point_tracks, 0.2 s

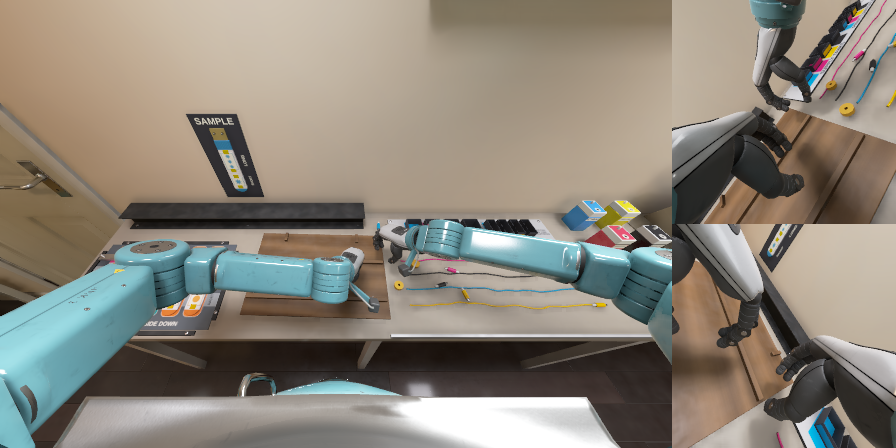R 143 83 650, -3 61 80, -50 -70 51, 38, tips 15 20 124, 24 74 126, 7 73 125. L 43 140 602, 1 61 79, -34 75 -57, 38, tips 15 -21 124, 24 -73 125, 6 -74 125. Base. Head 0 50. Camera 629, 0 -64 -77
0: (394.2, 227.1, 0.554)
1: (390.7, 259.4, 0.635)
2: (378.4, 244.1, 0.665)
3: (0.015, 0.020, 0.124)
4: (0.024, 0.074, 0.126)
5: (0.007, 0.073, 0.125)
10: (353.2, 252.8, 0.507)
11: (347.5, 285.0, 0.586)
12: (354.0, 266.0, 0.619)
13: (0.015, -0.021, 0.124)
14: (0.024, -0.073, 0.125)
15: (0.006, -0.074, 0.125)
base: (0.000, 0.000, 0.000)
head: (0.001, 0.872)

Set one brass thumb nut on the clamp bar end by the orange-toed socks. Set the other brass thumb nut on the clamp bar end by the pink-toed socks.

0: (393.8, 227.0, 0.555)
1: (390.4, 259.2, 0.635)
2: (378.1, 244.0, 0.665)
4: (0.024, 0.073, 0.126)
10: (352.6, 252.6, 0.507)
11: (347.1, 284.8, 0.586)
12: (353.6, 265.9, 0.619)
base: (0.000, -0.050, 0.000)
head: (0.000, 0.871)
